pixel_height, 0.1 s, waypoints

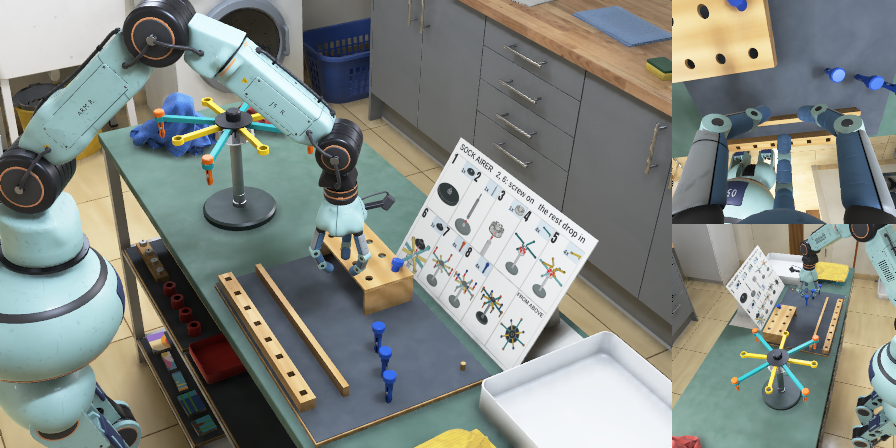R 14 987 1325, 3 100 4, -20 4 -98, 36, tips 0 -26 147, 22 13 147, -22 13 147. Base. Camera 1158, 0 56 83, 100 0 0

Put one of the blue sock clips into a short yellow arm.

R377299131498534503499t500499500i501500500m500500500 B500499500
